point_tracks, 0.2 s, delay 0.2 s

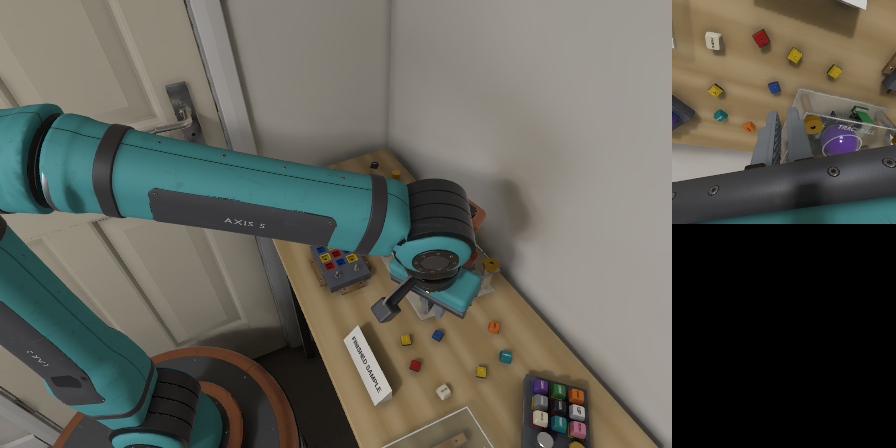R 150 126 630, 21 55 81, -78 -40 48, 9. Camera 632, -7 -71 -70
0: (432.2, 269.3, 0.533)
1: (442.3, 310.3, 0.623)
2: (425.4, 300.9, 0.637)

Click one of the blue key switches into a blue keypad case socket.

0: (436.0, 288.9, 0.542)
1: (447.0, 323.1, 0.635)
2: (429.5, 314.1, 0.648)
